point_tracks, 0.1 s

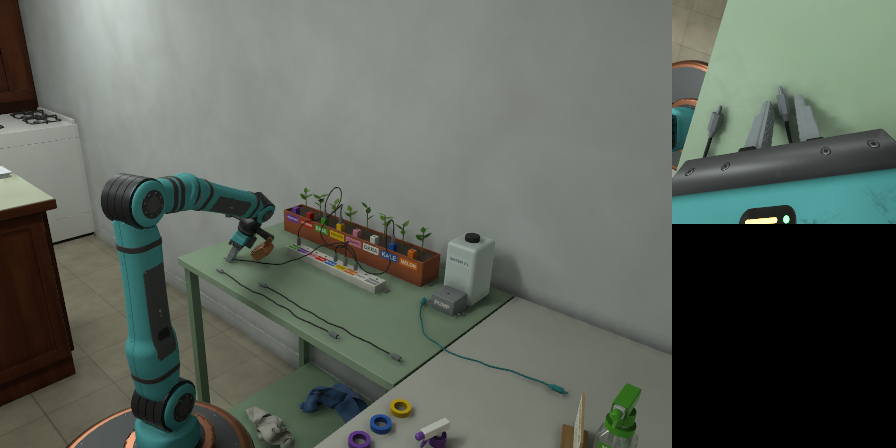R -367 115 1851, -50 76 42, 21 -36 91, 27. Base. Camera 816, 1 -93 -37
0: (244.9, 230.1, 1.801)
1: (227.6, 258.7, 1.830)
2: (232.8, 253.1, 1.872)
base: (0.000, 0.000, 0.000)

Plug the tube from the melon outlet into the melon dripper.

0: (244.9, 230.1, 1.801)
1: (229.1, 257.1, 1.842)
2: (231.4, 254.8, 1.860)
